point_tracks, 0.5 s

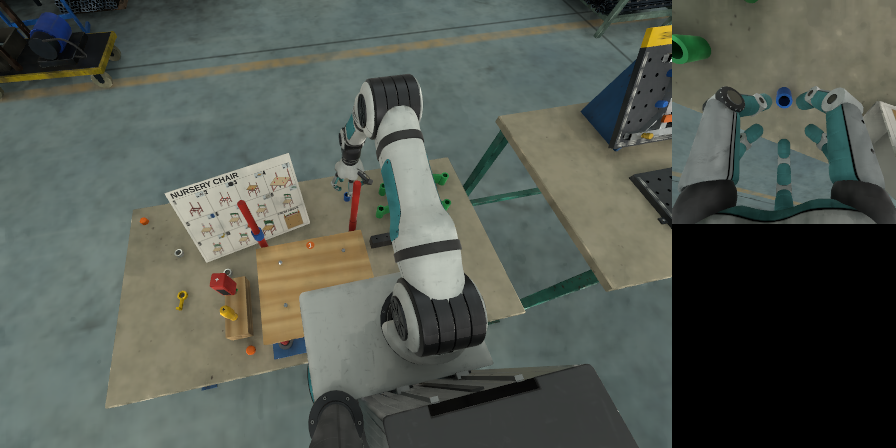R 48 -154 1135, -1 47 88, -98 -18 9, 57, tips 0 -36 147, 35 -11 147, 22 29 147, -21 29 147, -34 -12 147. Base. Head -12 62. Camera 1033, 0 -47 -88
0: (348.7, 164.1, 1.029)
1: (356.7, 185.5, 1.132)
2: (337.6, 182.2, 1.139)
3: (0.000, -0.036, 0.147)
4: (0.035, -0.011, 0.147)
5: (0.022, 0.029, 0.147)
6: (-0.021, 0.029, 0.147)
7: (-0.034, -0.012, 0.147)
base: (0.000, 0.000, 0.000)
head: (-0.210, 1.082)

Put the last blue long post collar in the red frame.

0: (347.4, 170.3, 1.060)
1: (355.4, 190.6, 1.163)
2: (336.8, 187.2, 1.170)
4: (0.035, -0.012, 0.147)
5: (0.021, 0.030, 0.146)
7: (-0.034, -0.011, 0.147)
head: (-0.208, 1.082)
